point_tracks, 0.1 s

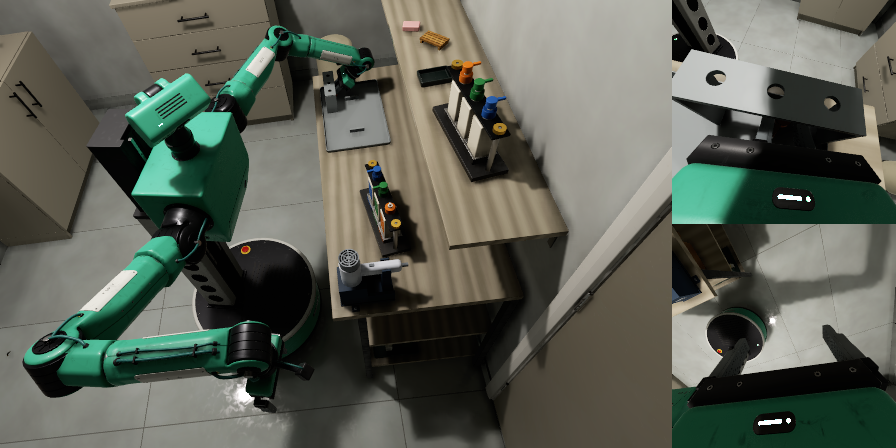R -127 329 907, 10 56 82, -11 83 -55, 110. L -25 -574 1866, -68 49 54, -14 -81 57, 25. Base. Camera 1250, -10 -56 -82
0: (261.6, 361.3, 0.809)
1: (280.8, 347.4, 0.943)
2: (269.2, 410.3, 0.872)
10: (348.6, 73.1, 1.802)
11: (328.7, 88.6, 1.879)
12: (330.1, 95.1, 1.853)
base: (0.000, 0.000, 0.000)

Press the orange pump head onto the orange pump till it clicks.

0: (261.6, 361.4, 0.809)
1: (280.9, 347.5, 0.943)
2: (269.2, 410.4, 0.872)
10: (354.4, 70.9, 1.773)
11: (335.2, 87.7, 1.853)
12: (335.9, 92.9, 1.832)
